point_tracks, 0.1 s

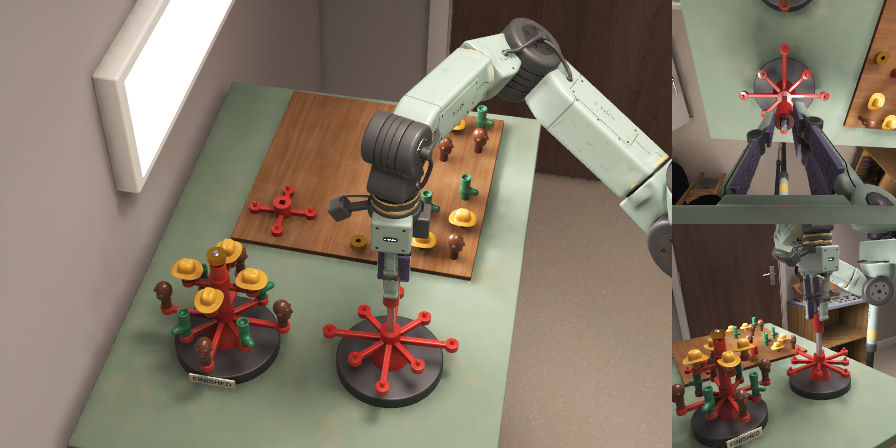R 78 75 1508, 2 70 71, 16 -70 69, 22. Base. Camera 1320, -2 -70 -71
0: (393.3, 215.7, 1.423)
1: (389.5, 288.8, 1.494)
2: (393.1, 266.4, 1.523)
base: (0.000, 0.000, 0.000)

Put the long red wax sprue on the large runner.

0: (392.6, 236.5, 1.451)
1: (389.9, 301.4, 1.529)
2: (391.6, 290.7, 1.543)
